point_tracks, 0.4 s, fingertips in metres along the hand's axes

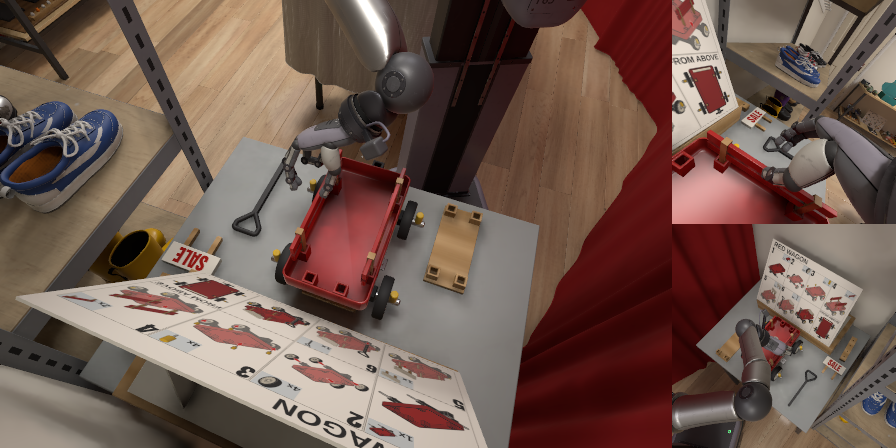R -39 -57 585, -15 78 60, -92 -33 19, 32, tips 12 17 105, 20 62 105, 5 62 105, -8 34 55. Base. Camera 653, 0 -51 -86
0: (319.4, 108.4, 0.513)
1: (325.2, 190.7, 0.580)
2: (293.4, 179.9, 0.590)
3 thumb: (0.012, 0.017, 0.105)
4 index: (0.020, 0.062, 0.105)
5 middle: (0.005, 0.062, 0.105)
6 ring: (-0.008, 0.034, 0.055)
base: (0.000, 0.000, 0.000)

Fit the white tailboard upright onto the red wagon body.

0: (247.4, 126.8, 0.517)
1: (281.2, 203.5, 0.594)
2: (226.5, 184.8, 0.612)
3 thumb: (0.012, -0.005, 0.105)
4 index: (0.020, 0.083, 0.105)
5 middle: (0.005, 0.083, 0.105)
